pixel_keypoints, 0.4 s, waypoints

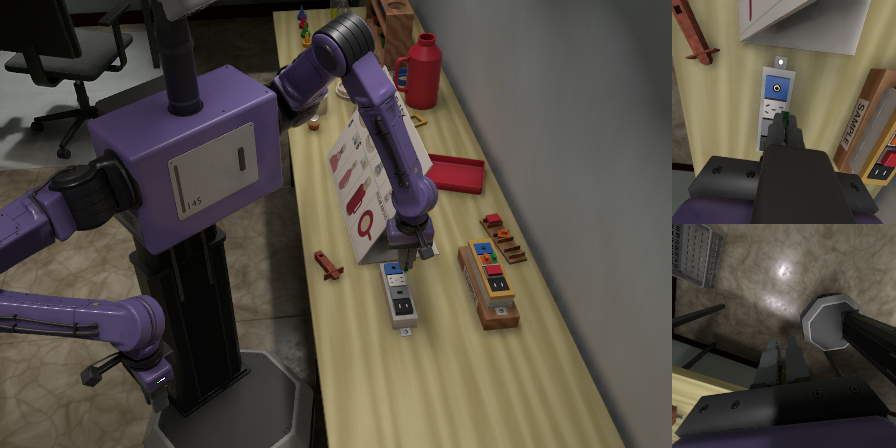R -318 311 1216, 0 75 66, -68 -49 55, 13. L 155 84 1531, -1 67 74, 100 -6 7, 7. Base. Camera 1185, 0 -75 -67

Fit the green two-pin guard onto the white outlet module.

R309697500326769500316751500 L570513509570565508561566508 B500500500
